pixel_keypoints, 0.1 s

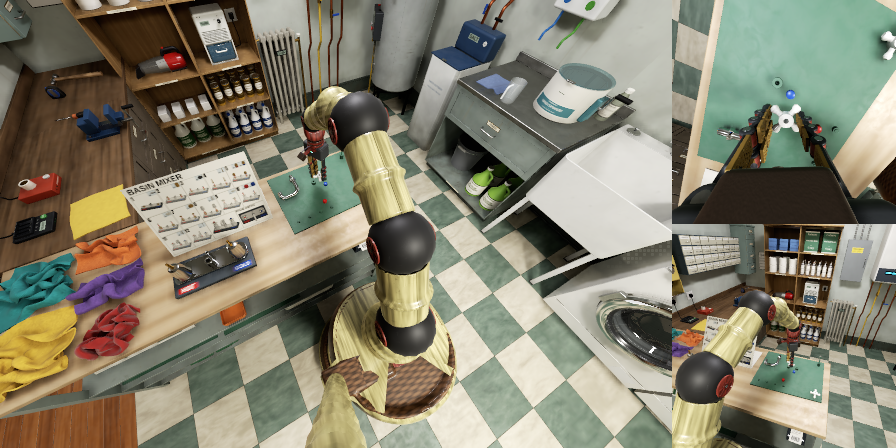R -78 -224 1015, 0 50 87, 80 52 -30, 39. Base. Camera 860, 0 -50 -87

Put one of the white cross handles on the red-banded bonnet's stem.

R468401462467428464475434468 B500500500
